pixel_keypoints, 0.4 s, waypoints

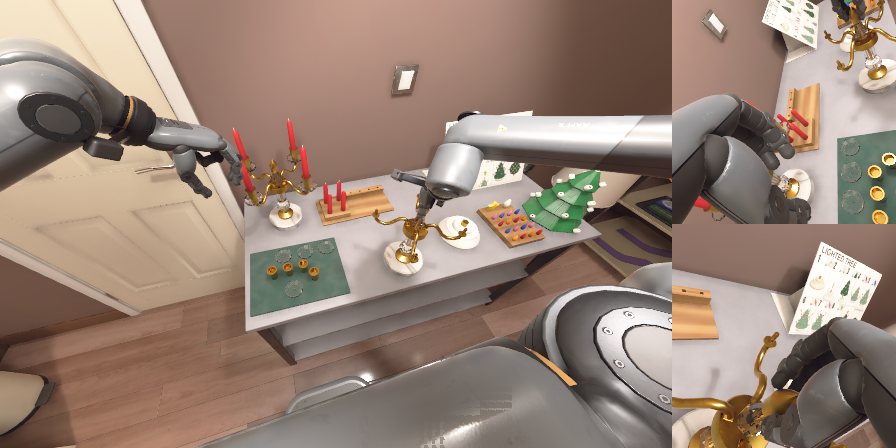R 231 -42 587, 0 62 78, 49 -68 54, 26, tips 17 26 124, 25 68 125, 6 68 125, -13 40 66. L -223 -78 431, 0 63 78, -71 55 -44, 39, tips 17 -19 124, 26 -75 125, 6 -75 125, -13 -40 67. Base. Head -16 50. Camera 690, 0 -64 -77

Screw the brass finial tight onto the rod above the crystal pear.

R603420500584485496590466503t500500500i500499500m500501500r500500500 L352347498368450495399427501t500500500i500500500m500500500r500500500 B500500500 E500500
